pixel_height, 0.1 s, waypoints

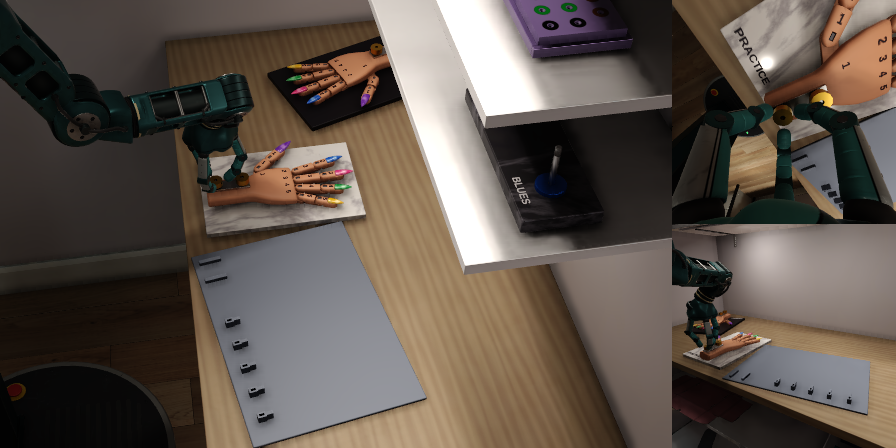R -218 1318 1397, 1 100 0, 71 0 -70, 30, tips 0 -24 152, 20 11 152, -20 12 152. Base. Camera 1389, 0 72 70, 100 0 0

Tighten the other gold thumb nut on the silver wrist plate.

R214176072499448500502t500501500i502501500m500500500 B500500500
